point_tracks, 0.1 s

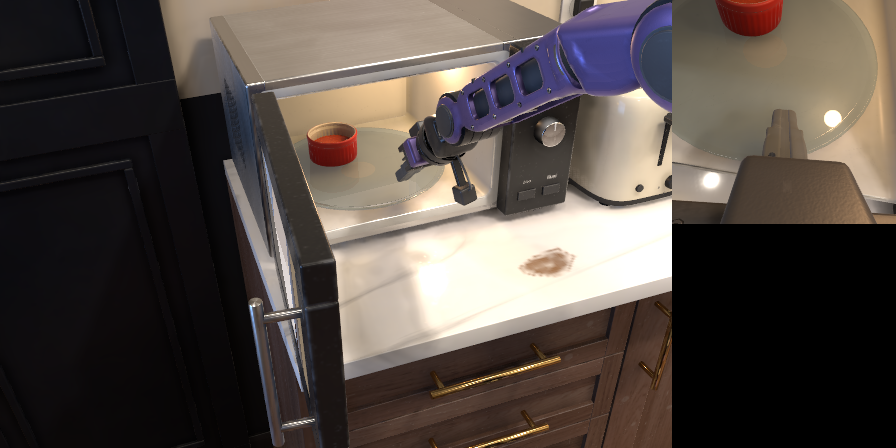R 109 -80 1037, -23 23 95, 92 -26 29, 0. Camera 545, -6 -84 -54
0: (431.2, 147.8, 0.923)
1: (397.7, 174.5, 1.034)
2: (408.9, 171.5, 1.040)

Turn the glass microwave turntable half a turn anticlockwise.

0: (403.3, 154.3, 0.907)
1: (368.6, 182.0, 1.015)
2: (379.7, 178.5, 1.022)
